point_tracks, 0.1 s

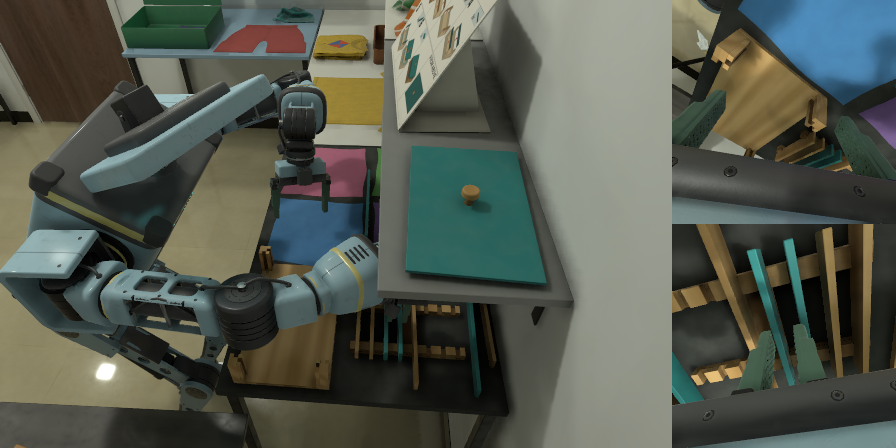R 134 200 1003, 2 71 70, -100 -5 8, 21. L -85 -35 1109, -2 91 42, 94 -13 32, 110. Base. Camera 910, -3 -72 -70
0: (400.8, 280.2, 0.919)
1: (405.7, 315.2, 1.002)
2: (387.0, 313.9, 1.005)
10: (299.4, 160.7, 1.059)
11: (325.5, 205.5, 1.130)
12: (273.7, 211.8, 1.089)
base: (0.000, 0.000, 0.000)

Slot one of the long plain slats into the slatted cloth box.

0: (401.3, 280.0, 0.919)
1: (406.1, 315.0, 1.002)
2: (387.4, 313.7, 1.005)
10: (299.4, 160.7, 1.059)
11: (325.5, 205.5, 1.130)
12: (273.6, 211.7, 1.089)
